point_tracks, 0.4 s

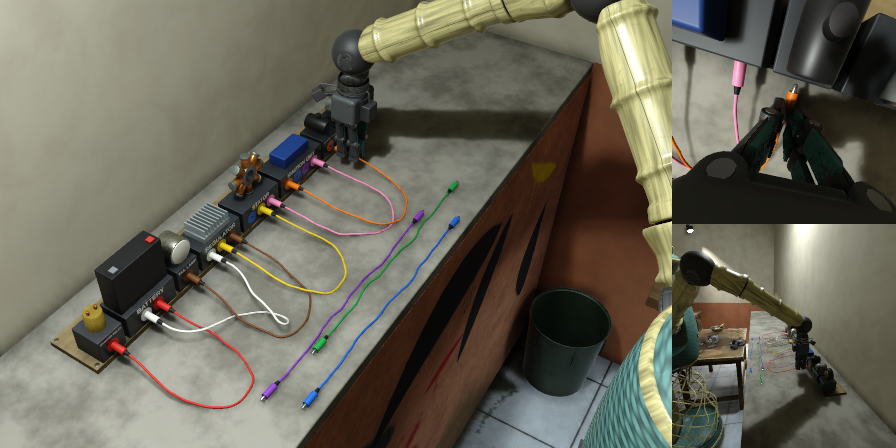R 31 -156 1638, -1 74 68, 55 -56 62, 10. Base. Camera 2053, 0 -74 -67
0: (351.5, 100.4, 1.557)
1: (346.0, 152.2, 1.629)
2: (353.7, 145.0, 1.648)
base: (0.000, 0.000, 0.000)

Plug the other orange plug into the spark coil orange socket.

0: (344.7, 98.1, 1.564)
1: (340.7, 148.5, 1.639)
2: (345.9, 143.7, 1.651)
